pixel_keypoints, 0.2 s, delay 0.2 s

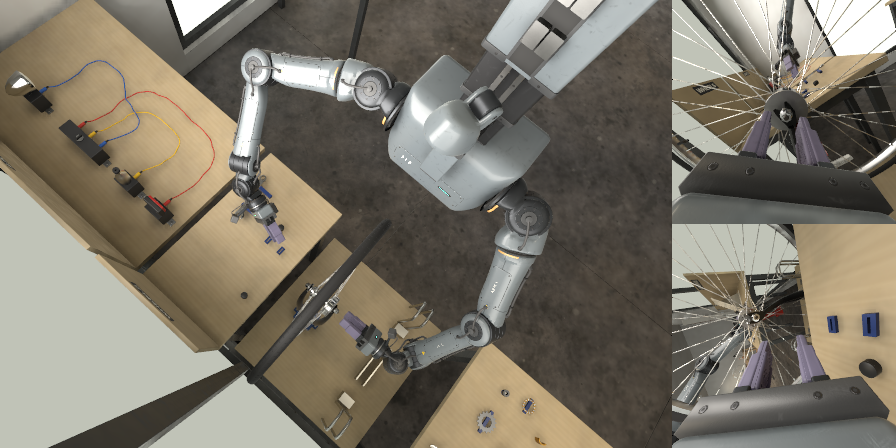R -195 48 1370, 45 84 30, -44 -8 89, 36. L 35 313 1330, -75 -65 10, 34 -27 90, 36. Base. Camera 1458, 11 -28 -95

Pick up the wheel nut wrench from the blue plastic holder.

R424440505437490521426486510 L542684490517640490512652489 B500500500
